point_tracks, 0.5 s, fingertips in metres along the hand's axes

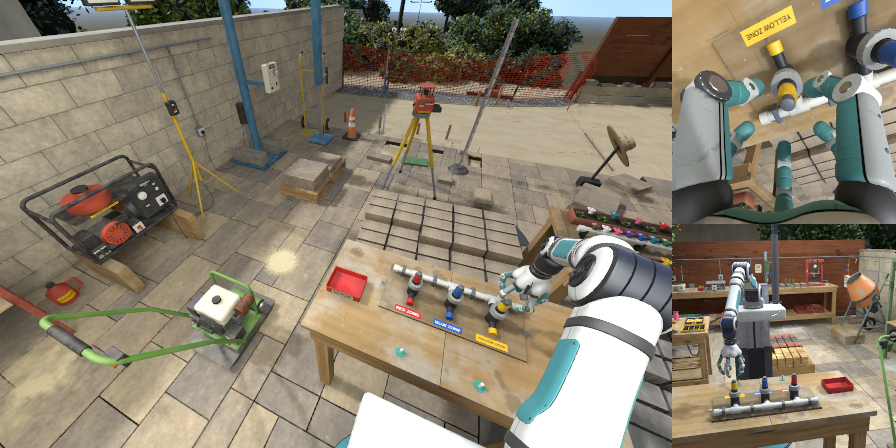R 632 258 874, 0 72 69, 17 -68 71, 74, tips 0 -45 147, 42 -13 147, 26 36 147, -26 36 146, -42 -14 147. Base. Camera 982, 0 -72 -69
0: (533.1, 276.7, 0.791)
1: (519.0, 308.5, 0.840)
2: (509.8, 284.9, 0.907)
3 thumb: (0.000, -0.045, 0.147)
4 index: (0.042, -0.013, 0.147)
5 middle: (0.026, 0.036, 0.147)
6 ring: (-0.026, 0.036, 0.146)
7 little: (-0.042, -0.014, 0.147)
base: (0.000, 0.000, 0.000)

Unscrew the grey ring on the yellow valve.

0: (529.3, 277.6, 0.807)
1: (513.5, 308.3, 0.858)
2: (508.9, 285.9, 0.922)
4 index: (0.043, -0.013, 0.147)
6 ring: (-0.026, 0.037, 0.147)
7 little: (-0.043, -0.014, 0.147)
